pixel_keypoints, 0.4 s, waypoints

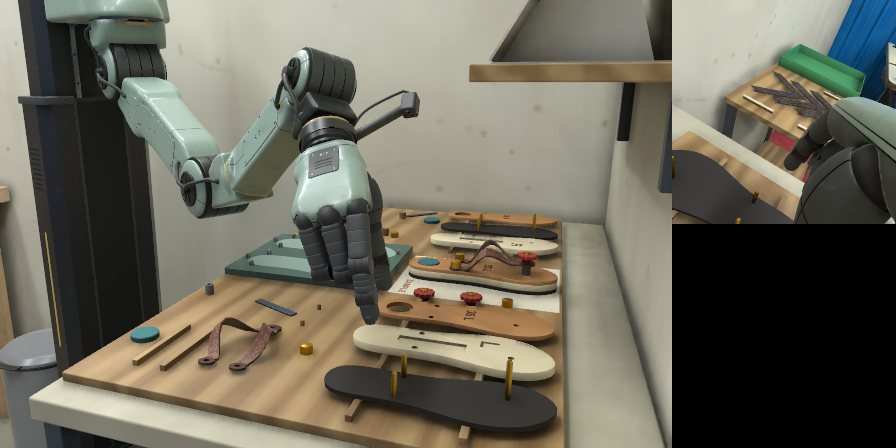R 41 68 617, 29 95 14, -21 20 -96, 53, tips 20 7 149, 20 105 150, 8 52 90, -13 48 80. Base. Camera 343, 0 -97 -25

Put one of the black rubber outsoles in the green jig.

R561505455605651453591697453t500500500i500500499m500499499r500500499 B500500500
